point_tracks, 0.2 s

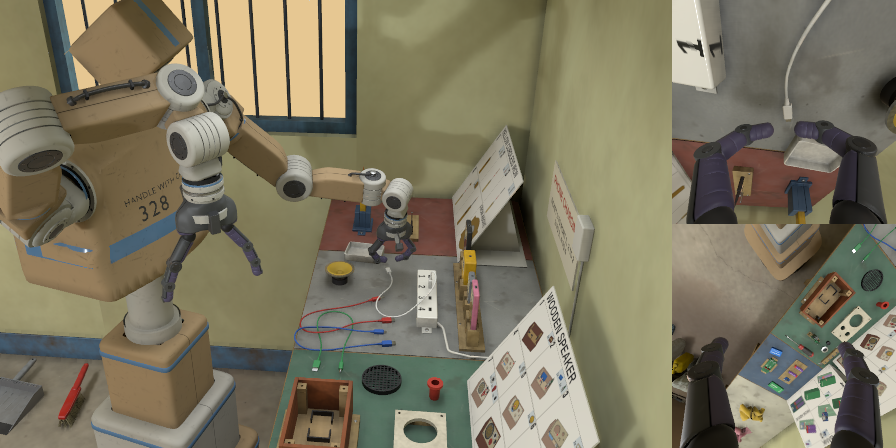R -192 88 1104, 1 88 48, 87 -24 42, 126, tips 0 -74 146, 0 74 147. L 151 103 1940, -2 75 66, -99 8 -12, 21, tips 0 19 130, 0 -19 131. Base. Camera 1854, -1 -88 -48
0: (205.1, 211.1, 1.047)
1: (167.0, 292.2, 1.073)
2: (255.5, 266.7, 1.135)
3: (0.000, -0.074, 0.146)
4: (0.000, 0.074, 0.147)
10: (393.4, 228.0, 1.861)
11: (382.7, 261.2, 1.938)
12: (397.3, 259.9, 1.943)
13: (0.000, 0.019, 0.130)
14: (0.000, -0.019, 0.131)
base: (0.000, 0.000, 0.000)

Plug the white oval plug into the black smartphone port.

0: (205.1, 211.2, 1.047)
1: (167.0, 292.3, 1.073)
2: (255.5, 266.8, 1.135)
10: (392.1, 233.6, 1.870)
11: (381.2, 266.5, 1.945)
12: (395.5, 265.0, 1.952)
